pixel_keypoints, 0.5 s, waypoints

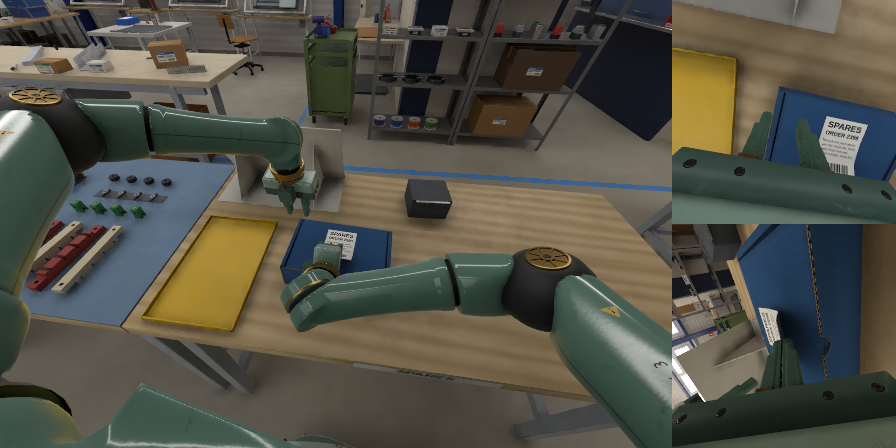R -3 76 581, 16 -18 97, -11 97 20, 0. L -94 -36 636, 3 57 82, 98 14 -14, 32. Base. Head 17 46. Camera 1426, 0 -70 -72

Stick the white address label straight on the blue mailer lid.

R487578500498542500497554500 L495448512508498511487494510 B500500500
